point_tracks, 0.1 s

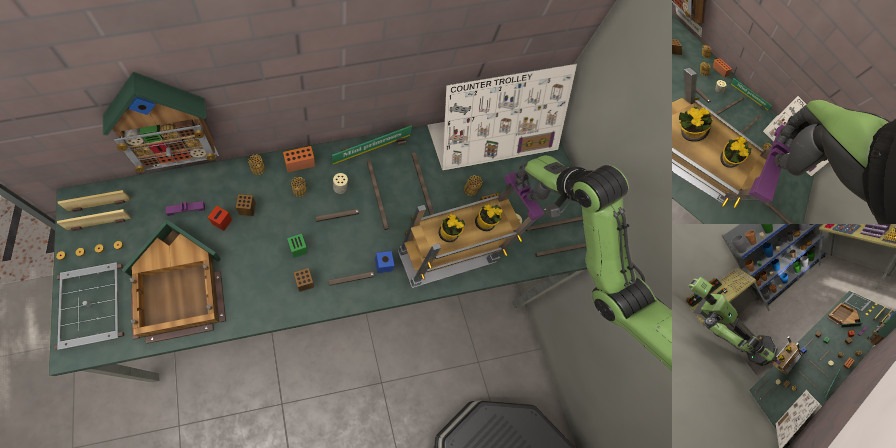R 444 -76 1049, 6 38 92, -37 -85 37, 14, tips 15 35 123, 23 64 125, 7 64 125, -10 36 60. Base. Camera 1381, -1 -38 -92
0: (546.2, 164.5, 0.938)
1: (531.0, 196.3, 1.042)
2: (523.3, 184.2, 1.055)
3: (0.015, 0.035, 0.123)
4: (0.023, 0.064, 0.125)
5: (0.007, 0.064, 0.125)
6: (-0.010, 0.036, 0.060)
base: (0.000, 0.000, 0.000)

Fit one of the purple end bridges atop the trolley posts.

0: (549.3, 159.3, 0.950)
1: (533.6, 190.6, 1.054)
2: (529.4, 183.5, 1.063)
3: (0.020, 0.069, 0.105)
4: (0.021, 0.045, 0.117)
5: (0.006, 0.045, 0.116)
